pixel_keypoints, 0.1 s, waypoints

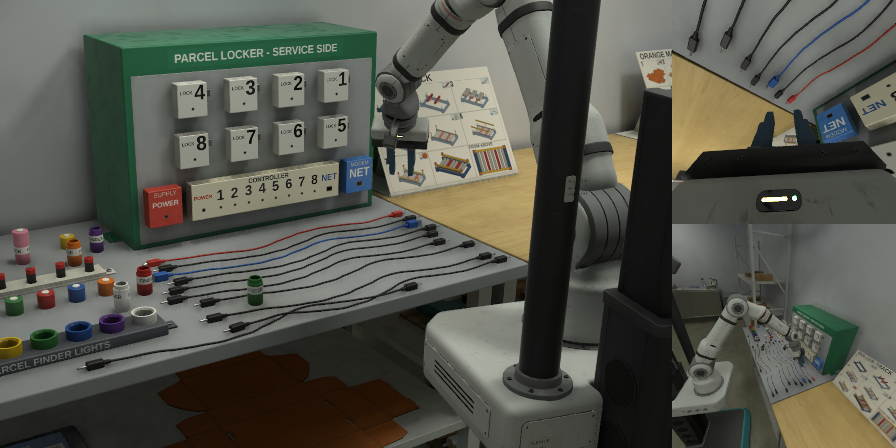R 137 -116 1805, 8 70 71, -98 -7 18, 27. Base. Camera 618, 2 -95 -33

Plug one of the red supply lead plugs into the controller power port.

R551375555570441547551435554 B501500500
